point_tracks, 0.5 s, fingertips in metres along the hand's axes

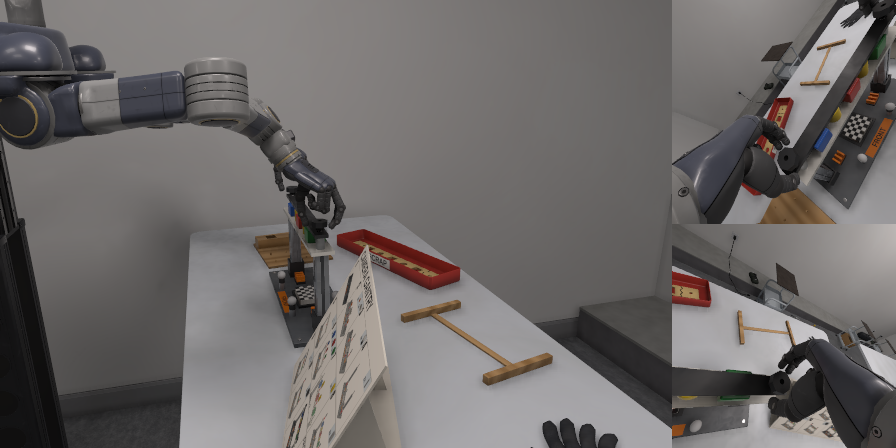R -37 -7 1123, 2 96 28, 98 4 -20, 45, tips 15 17 125, 24 77 125, 6 77 126, -10 40 63, -21 39 56. L -122 -104 1449, 1 96 29, -98 -5 21, 44, tips 15 -17 125, 23 -76 125, 6 -76 125, -10 -41 63, -22 -39 57. Base. Camera 1340, -2 -96 -29
0: (316.4, 164.7, 1.090)
1: (303.6, 219.3, 1.130)
2: (332.7, 220.4, 1.117)
3 thumb: (0.015, 0.017, 0.125)
4 index: (0.024, 0.077, 0.125)
5 middle: (0.006, 0.077, 0.126)
6 ring: (-0.010, 0.040, 0.063)
7 little: (-0.021, 0.039, 0.056)
10: (289.6, 142.5, 1.414)
11: (280.3, 185.3, 1.456)
12: (302.4, 186.1, 1.442)
13 thumb: (0.015, -0.017, 0.125)
14 index: (0.023, -0.076, 0.125)
15 middle: (0.006, -0.076, 0.125)
16 ring: (-0.010, -0.041, 0.063)
17 little: (-0.022, -0.039, 0.057)
base: (0.000, 0.000, 0.000)

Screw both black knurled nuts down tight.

0: (316.2, 165.1, 1.089)
1: (304.7, 222.7, 1.106)
2: (330.2, 217.8, 1.139)
5 middle: (0.006, 0.076, 0.126)
6 ring: (-0.010, 0.040, 0.066)
7 little: (-0.021, 0.039, 0.059)
10: (289.8, 142.5, 1.413)
11: (281.2, 187.2, 1.432)
12: (301.7, 184.2, 1.465)
13 thumb: (0.015, -0.018, 0.125)
14 index: (0.023, -0.077, 0.125)
15 middle: (0.007, -0.077, 0.125)
16 ring: (-0.010, -0.040, 0.066)
17 little: (-0.022, -0.039, 0.060)
